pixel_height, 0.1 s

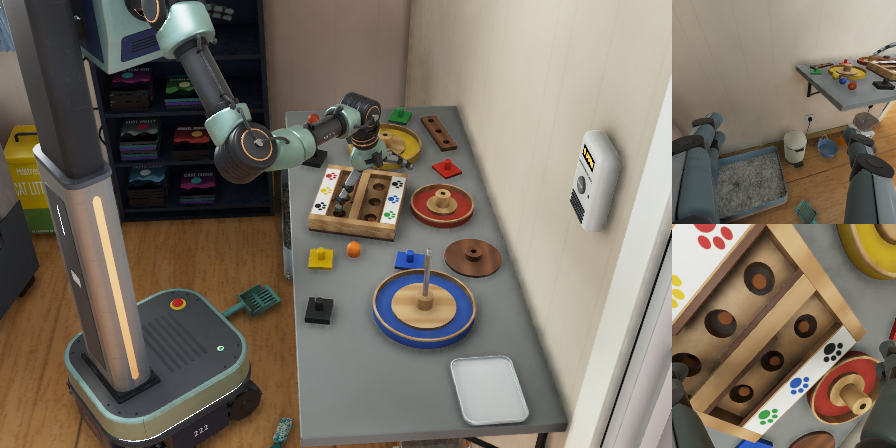R 94 1165 1571, 17 98 13, 79 -21 57, 126, tips 0 -102 125, 12 99 131, -12 100 130. L -333 1075 2238, 93 34 -17, -21 8 -98, 126, tips 0 75 145, 12 -74 147, -12 -74 147. Base. Camera 1213, 0 63 78, 100 0 0

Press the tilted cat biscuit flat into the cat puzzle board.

R374191040500500500500t500499500i500503497m500502498 L219026138500500500500 B500500500
